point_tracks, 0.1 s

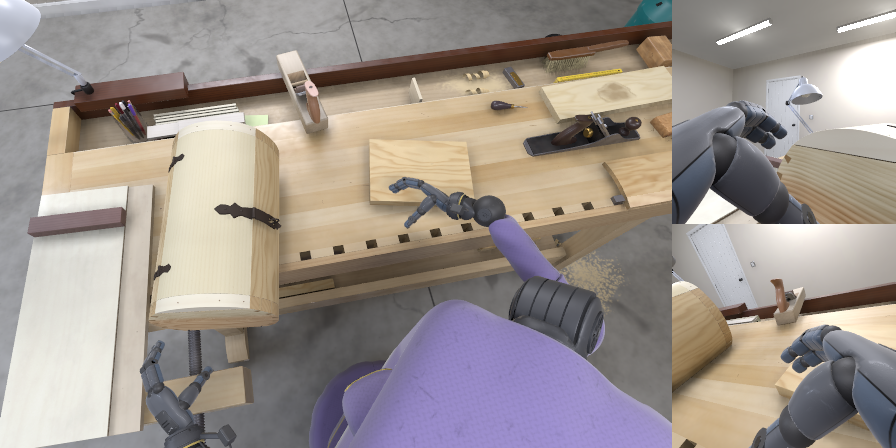R 164 -46 975, -83 41 38, -26 -88 40, 83, tips 17 -11 104, 26 92 107, 7 92 107. L -281 252 719, 1 -59 81, 76 53 38, 83, tips 17 11 104, 26 -92 107, 7 -92 107. Camera 1901, 1 -41 -91
0: (446.3, 182.6, 0.929)
1: (408.0, 222.7, 0.954)
2: (394.5, 187.0, 0.995)
3: (0.017, -0.011, 0.104)
4: (0.026, 0.092, 0.107)
5: (0.007, 0.092, 0.107)
10: (157.0, 427.1, 0.622)
11: (206.4, 371.7, 0.738)
12: (155.3, 349.6, 0.700)
13: (0.017, 0.011, 0.104)
14: (0.026, -0.092, 0.107)
15: (0.007, -0.092, 0.107)

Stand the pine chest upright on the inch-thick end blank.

0: (421.7, 171.5, 0.948)
1: (386.9, 212.7, 0.979)
2: (372.8, 178.1, 1.015)
10: (145.2, 427.0, 0.624)
11: (191.3, 371.9, 0.744)
12: (141.1, 349.9, 0.698)
